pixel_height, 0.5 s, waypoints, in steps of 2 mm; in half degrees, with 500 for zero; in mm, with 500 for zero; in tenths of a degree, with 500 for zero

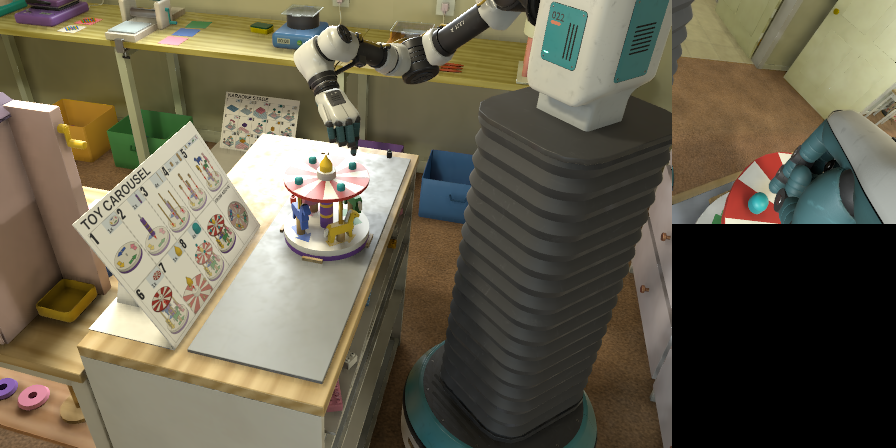R 36 633 1172, 16 98 -14, 38 -19 -90, 0, tips 21 44 80, 17 48 125, 6 43 74, -10 40 67, -22 38 60. Base. Camera 1652, 0 58 81, 100 0 0

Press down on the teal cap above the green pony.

R350157500t500500500i500500500m500500500r500500500l500500500
